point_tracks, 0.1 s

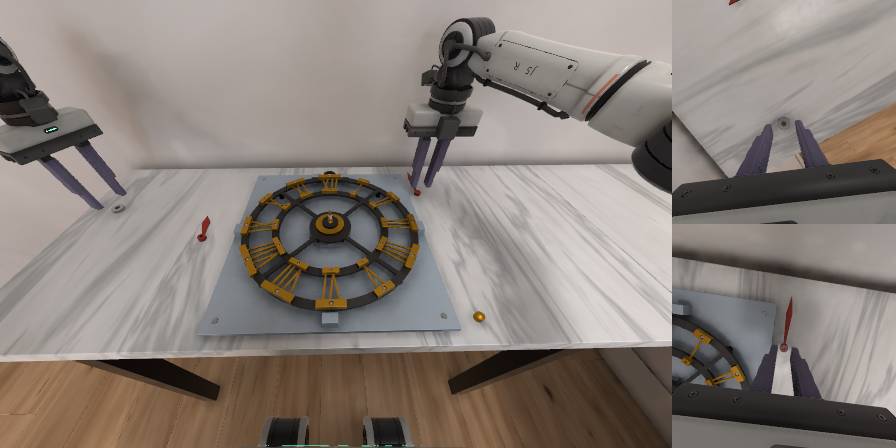R 205 -103 538, 0 70 72, 100 -2 2, 23. L -509 -61 497, 0 70 72, -36 67 -65, 40. Base. Head 0 46. Camera 354, 0 -70 -72
0: (436.4, 130.2, 0.452)
1: (411.3, 180.0, 0.538)
2: (429.1, 179.8, 0.538)
10: (57.7, 144.1, 0.411)
11: (91.1, 203.9, 0.477)
12: (119.2, 187.8, 0.517)
base: (0.000, 0.000, 0.000)
head: (-0.001, 0.800)

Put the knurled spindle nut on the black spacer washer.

0: (436.4, 130.2, 0.452)
1: (411.2, 180.1, 0.538)
2: (429.1, 179.8, 0.538)
10: (58.5, 144.9, 0.412)
11: (91.7, 204.4, 0.478)
12: (119.6, 188.3, 0.518)
head: (-0.002, 0.800)
